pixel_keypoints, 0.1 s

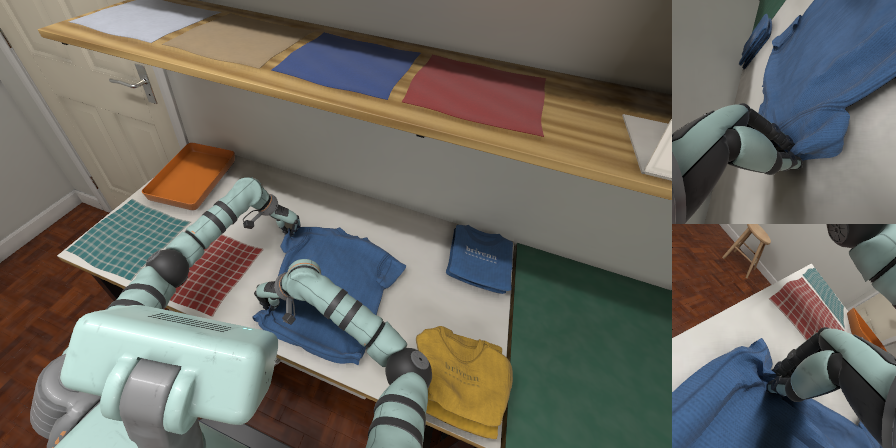R -178 219 907, -7 67 74, -92 -33 21, 0, tips 12 30 105, 18 42 105, 3 43 106. L -145 26 1074, -1 60 80, -100 0 -2, 1, tips 13 -30 106, 18 -44 106, 3 -44 106. Base. Camera 1641, 5 -67 -74

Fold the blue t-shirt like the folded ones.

R430585492437623493428617494t506541474i495472482m502483490 L450470482453506486457507486t507455472i496528483m502515491
